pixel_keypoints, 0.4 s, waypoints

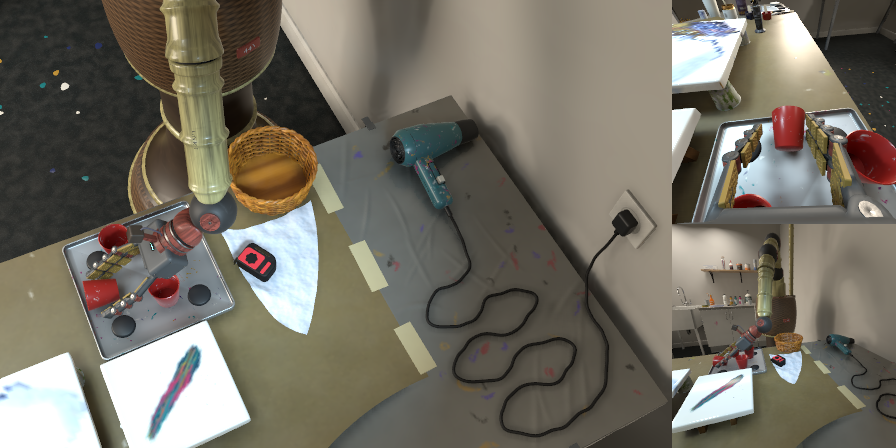R -426 126 1435, -77 54 34, -37 -81 45, 70. Base. Camera 1370, 5 -49 -87

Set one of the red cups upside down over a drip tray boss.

R317544504278625503267564503 B500500500
